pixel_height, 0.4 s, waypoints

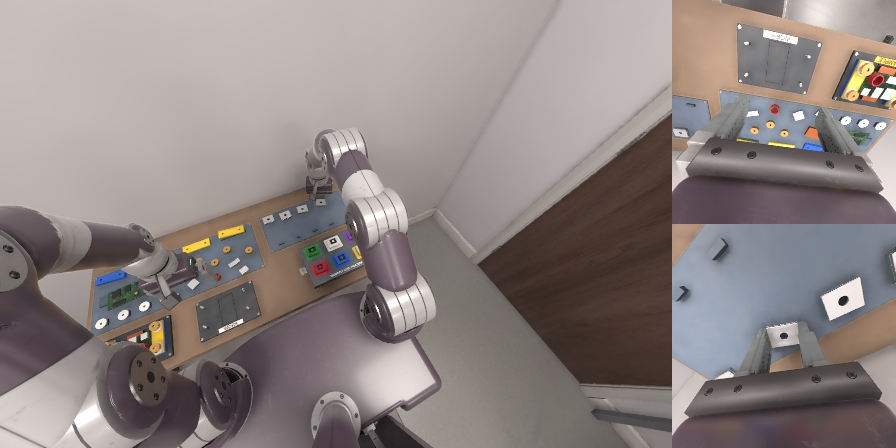R -60 726 582, 0 100 1, -100 0 -1, 39. L -365 579 187, 0 100 0, -90 0 -43, 94. Base. Camera 743, 0 84 55, 100 0 0

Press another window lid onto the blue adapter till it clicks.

R321202030500498500489 L192286164 B500500500
